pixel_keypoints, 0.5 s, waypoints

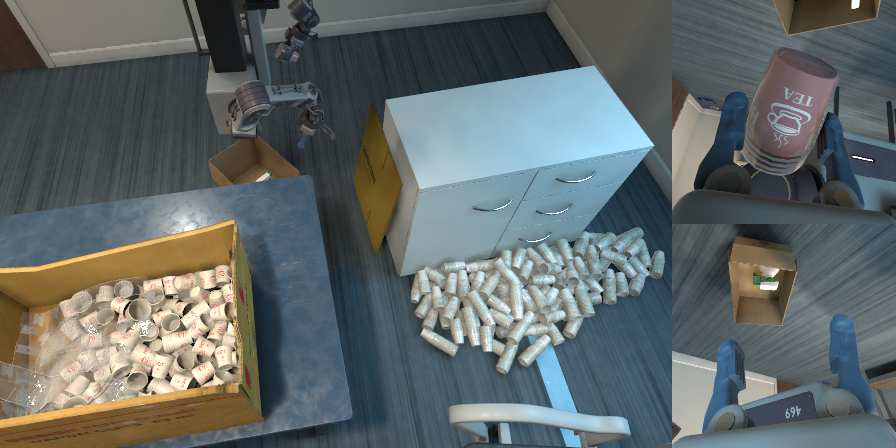R -109 -315 1714, -29 40 87, -36 79 -49, 72. L -199 -696 1933, -56 51 65, 17 84 -52, 58. Base. Camera 2067, -1 -53 -85

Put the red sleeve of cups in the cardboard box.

R477339500474355500464382500 L465209500451251501450236498 B451489531
